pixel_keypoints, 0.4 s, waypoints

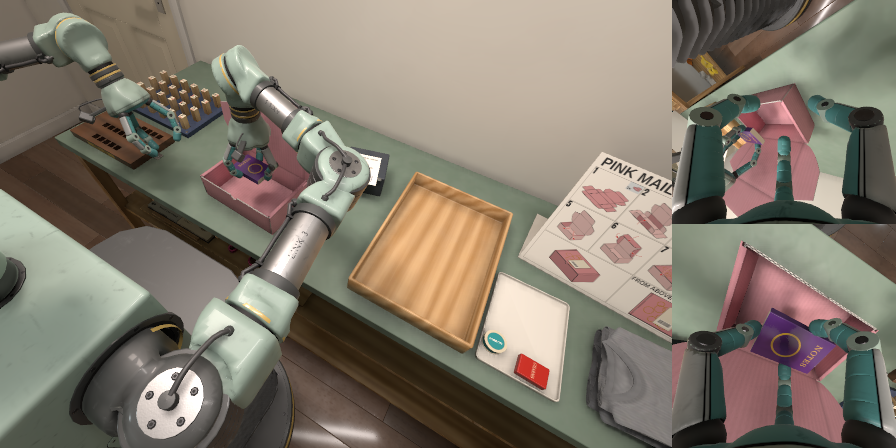R -197 -136 763, -7 60 80, -83 -48 29, 62, tips 0 -37 147, 34 21 146, -34 21 146. L -427 -195 755, 37 73 57, -78 -9 62, 62, tips 0 39 146, 34 -19 146, -34 -19 146. Base. Camera 680, 7 -59 -80

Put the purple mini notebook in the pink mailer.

R402375609420436601401420593t500507498i484495496m517495495 L288308500319381497332378503t500500500i499501500m500500500 B500500500
